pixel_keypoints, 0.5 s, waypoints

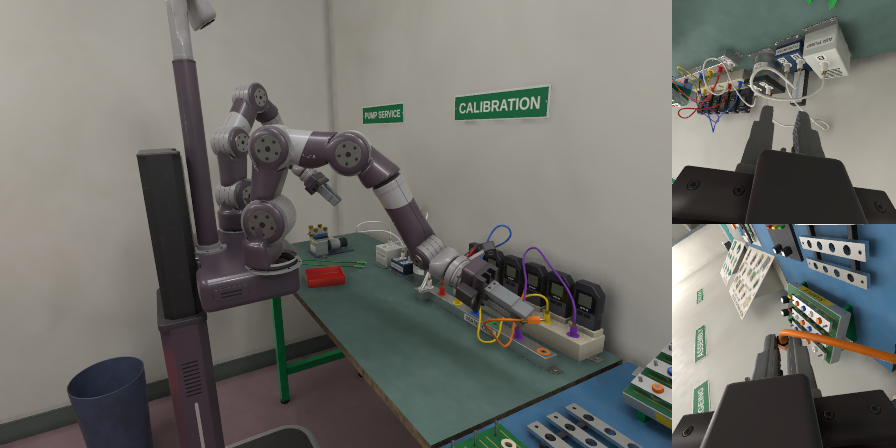R 339 164 705, 63 46 -63, 10 75 65, 12. L 0 -84 1401, 72 69 -4, 30 -26 92, 23. Base. Camera 533, -5 -97 -25

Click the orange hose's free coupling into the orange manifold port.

R628575486692611539687625517 L475430500 B500500500
